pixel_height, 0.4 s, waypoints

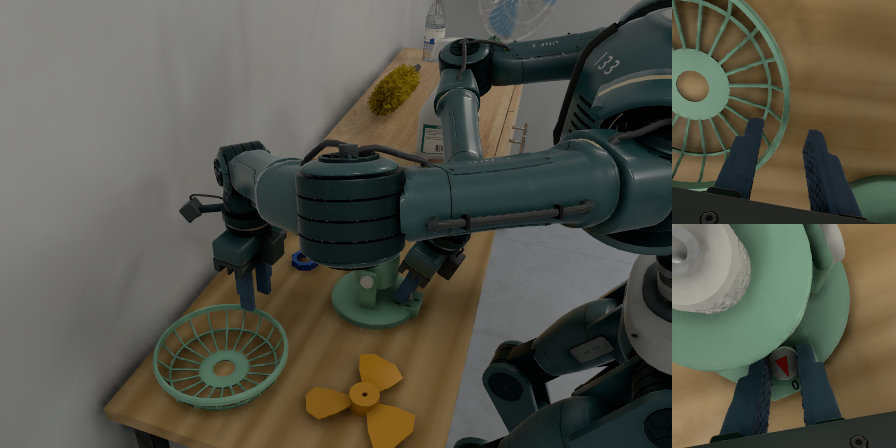R 119 595 705, -30 94 18, 53 0 85, 20. L -112 559 650, 1 100 0, 46 0 89, 31. Base. Camera 633, 1 56 83, 100 -1 0

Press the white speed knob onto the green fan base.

R406288040500500500480 L256307046501500501487 B500500500
